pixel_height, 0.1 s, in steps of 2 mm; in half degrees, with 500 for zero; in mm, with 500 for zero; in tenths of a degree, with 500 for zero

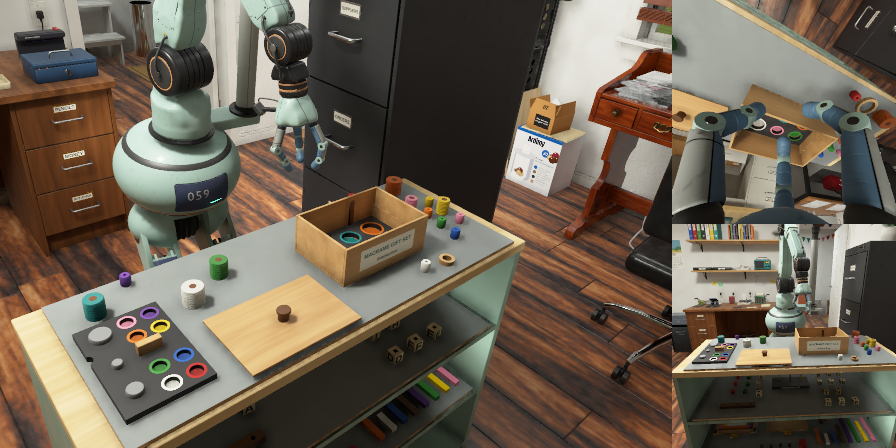R -44 520 1115, 13 99 -6, 80 -7 59, 48, tips 0 -32 147, 28 16 147, -28 16 147. Base. Camera 1506, 3 52 85, 100 -6 0

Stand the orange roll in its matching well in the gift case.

R300161493500500500501t500500500i500500500m500500500 B501516500
